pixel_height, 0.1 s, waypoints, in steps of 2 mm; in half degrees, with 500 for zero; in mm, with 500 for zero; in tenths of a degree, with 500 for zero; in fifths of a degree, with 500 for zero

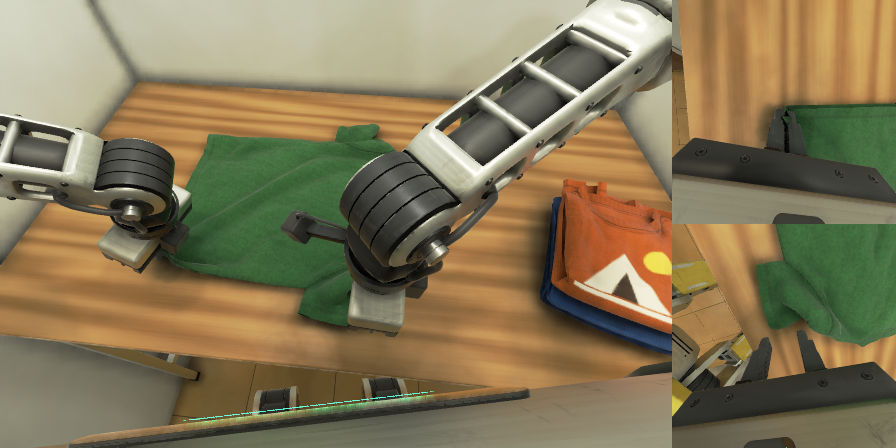R 43 379 128, 1 100 4, 16 -4 99, 37. L -276 420 223, -39 92 11, 34 3 94, 3. Base. Head -6 57. Camera 1248, 0 84 54, 100 0 0

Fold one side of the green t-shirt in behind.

R363311424502489500500 L156248414500500500497 B500500500 E495496
